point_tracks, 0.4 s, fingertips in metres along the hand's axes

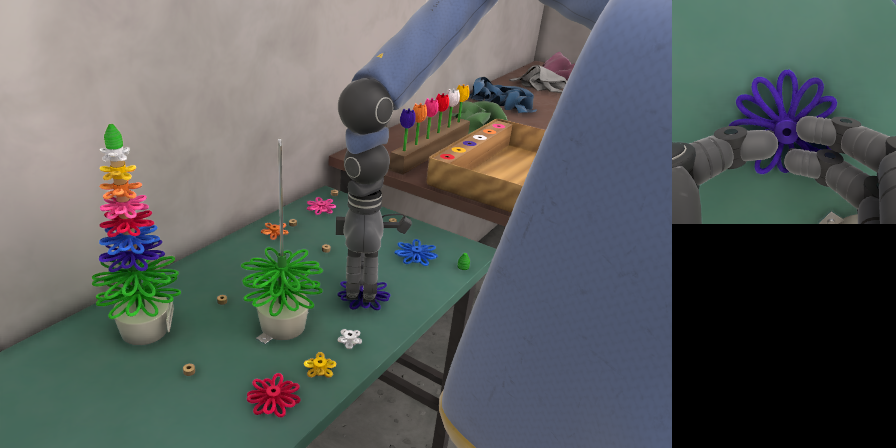R 46 124 1129, -2 87 49, -3 49 -87, 10, tips 0 -17 158, 15 19 160, -15 12 159. Camera 674, 3 -87 -49
0: (362.0, 233.9, 1.070)
1: (359.2, 283.7, 1.142)
2: (359.2, 292.8, 1.116)
3 thumb: (0.000, -0.017, 0.158)
4 index: (0.015, 0.019, 0.160)
5 middle: (-0.015, 0.012, 0.159)

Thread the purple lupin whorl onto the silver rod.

0: (362.6, 215.1, 1.052)
1: (359.9, 267.5, 1.122)
2: (359.5, 275.3, 1.099)
3 thumb: (0.000, -0.015, 0.157)
4 index: (0.015, 0.017, 0.159)
